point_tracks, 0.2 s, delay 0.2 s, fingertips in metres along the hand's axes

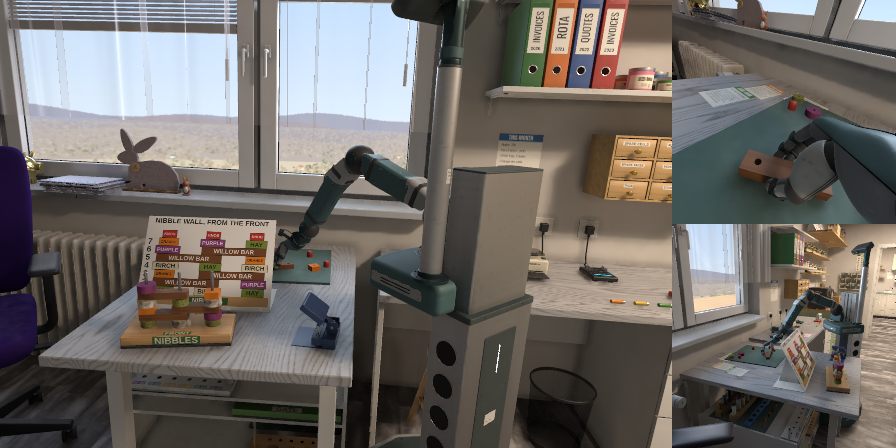R -241 162 1705, -49 87 9, -24 -23 94, 26, tips 15 25 124, 24 64 126, 6 68 124. Base. Camera 1341, 4 -97 -23
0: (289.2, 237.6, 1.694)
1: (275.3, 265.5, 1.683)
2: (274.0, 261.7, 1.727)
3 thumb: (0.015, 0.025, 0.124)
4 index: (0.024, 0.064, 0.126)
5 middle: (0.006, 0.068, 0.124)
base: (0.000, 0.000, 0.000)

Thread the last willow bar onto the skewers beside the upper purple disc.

0: (286.2, 231.9, 1.690)
1: (275.3, 260.7, 1.686)
2: (273.8, 258.2, 1.715)
3 thumb: (0.016, 0.037, 0.121)
4 index: (0.023, 0.057, 0.124)
5 middle: (0.006, 0.064, 0.123)
